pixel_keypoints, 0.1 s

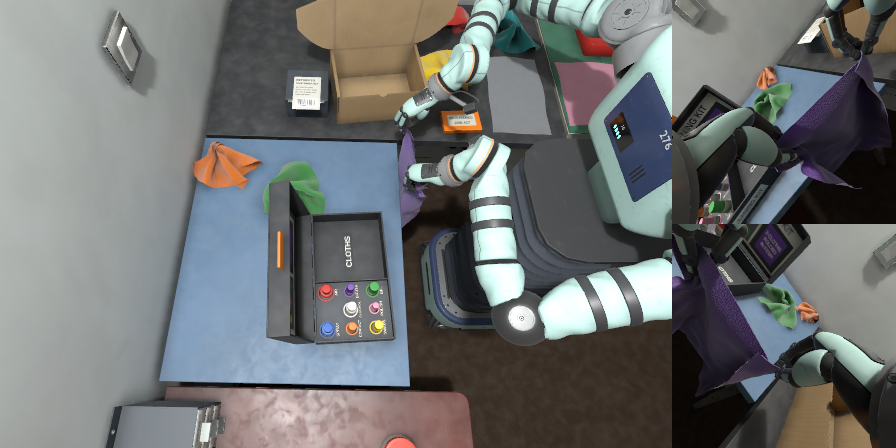R 185 -244 922, -2 38 92, -98 18 -9, 0, tips 12 43 102, 18 52 105, 4 48 104. L 186 -89 858, 0 34 94, 98 18 -6, 0, tips 13 -34 105, 18 -41 105, 5 -38 105. Base. Camera 870, 2 -39 -92

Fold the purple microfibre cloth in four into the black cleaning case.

R575315523569362520562363520t502510496i498492498m501499499 L581410525574450520566448520t502477490i497514493m500507496 B500500500
